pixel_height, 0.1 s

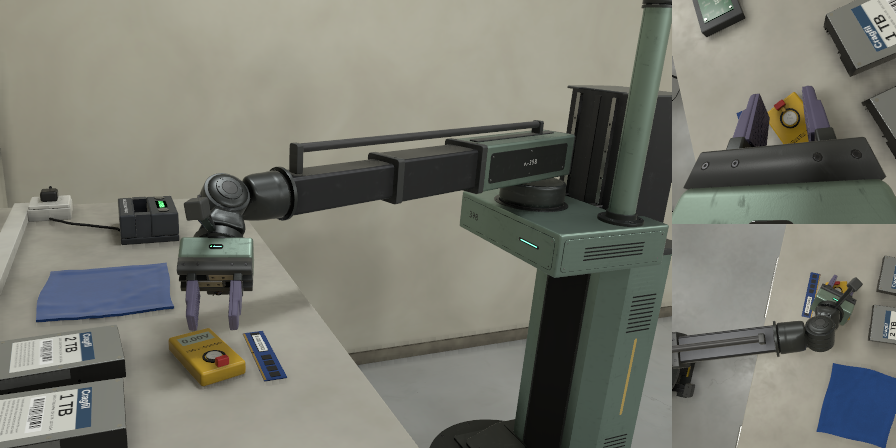R -142 343 703, 7 58 -81, -100 0 -9, 40. Camera 422, 1 29 96, 100 -4 0

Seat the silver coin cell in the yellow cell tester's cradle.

R212295106501500500500
